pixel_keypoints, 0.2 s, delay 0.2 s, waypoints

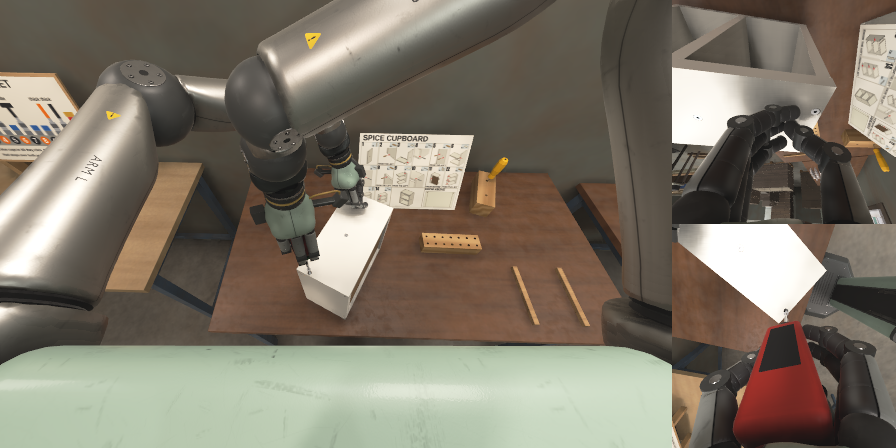R -77 37 489, -1 54 84, 30 81 -51, 36, tips 0 -22 143, 23 27 146, 0 32 147, -23 -15 136. L 65 -65 721, 34 63 70, 43 -76 48, 0, tips 0 8 144, 23 8 139, 0 -6 147, -23 -2 145. Base. Head 0 57. Camera 850, 0 -54 -84

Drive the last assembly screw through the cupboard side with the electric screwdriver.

R454480531461519517465544534t500536481i500476492m500472492r500499499 L507420512522463512519473505t500498499i500490507m500503499r500500500
